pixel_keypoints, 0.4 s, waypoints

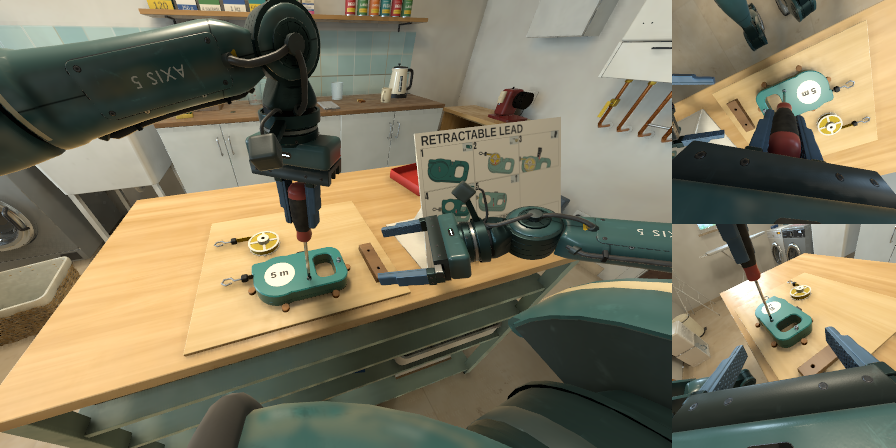R 93 51 405, -91 18 38, 20 -60 77, 110. L -52 -12 348, 0 78 62, -94 -21 27, 29. Base. Camera 400, 0 -78 -62

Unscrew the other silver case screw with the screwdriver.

R624526501 L457374510460490490473490526 B500500500
